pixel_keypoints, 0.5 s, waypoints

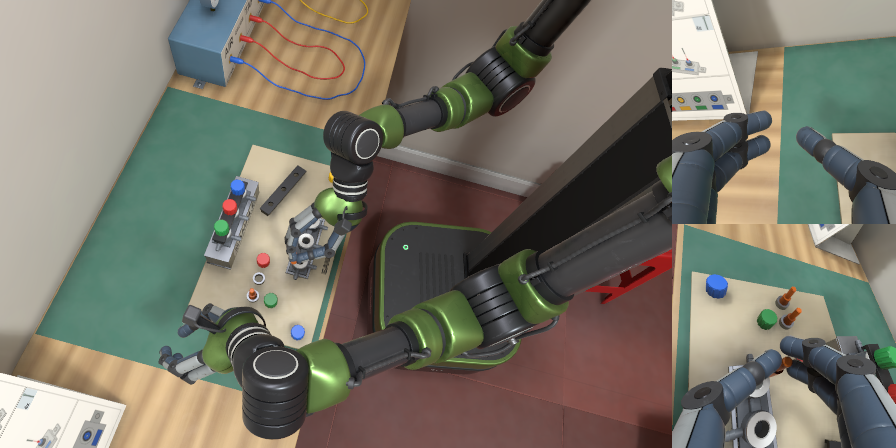R -70 53 842, -67 69 28, -73 -54 -42, 1, tips 0 -11 145, 12 6 146, -12 9 147. L -230 176 686, -80 19 56, 25 -75 61, 20, tips 0 19 145, 12 -19 146, -12 -18 146. Camera 880, 11 -42 -90

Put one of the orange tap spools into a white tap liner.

R512470507471542506465536508t500502499i500500500m500497499 L399670500t500500500i500501500m500500500
